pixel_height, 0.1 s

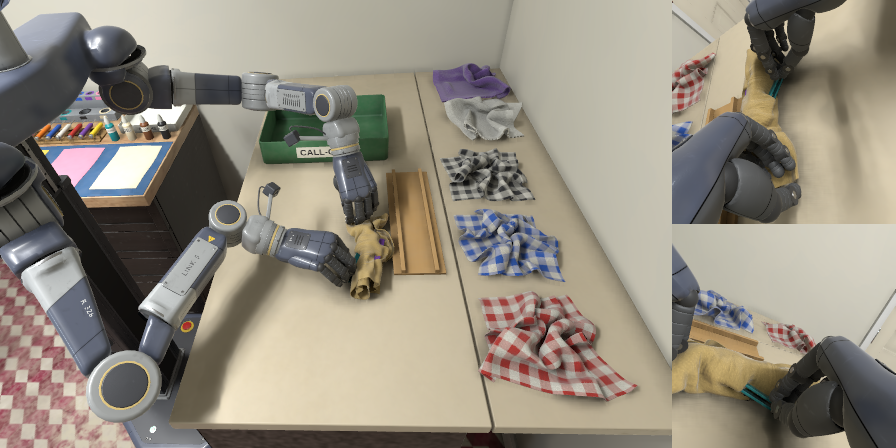R -21 615 517, 57 82 2, 77 -53 -35, 0, tips 14 42 124, 21 51 126, 4 52 125, -13 47 121, -28 49 109. L -14 619 667, -2 100 9, -30 -9 95, 13, tips 15 -33 124, 21 -61 125, 4 -61 125, -12 -61 121, -27 -64 109. Base. Camera 641, -5 70 72, 100 7 0

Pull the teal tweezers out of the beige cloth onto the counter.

R346265025t501504499i500495498m500500500r500500500l500501500 L348213021500500500501t500500500i500500500m500500500r500500500l500500500 B500500500
